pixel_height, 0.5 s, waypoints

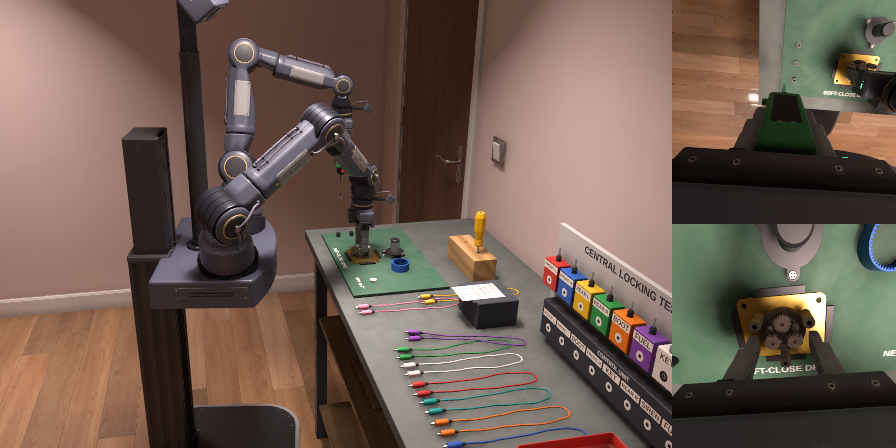R 85 777 1829, 0 100 0, 22 0 -98, 56. L 23 544 2022, 0 100 0, 21 0 -98, 42. Base. Camera 830, 0 36 93, 100 -1 0

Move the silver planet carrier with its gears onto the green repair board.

R361245044500500500460 L341153286500500499490 B500500500
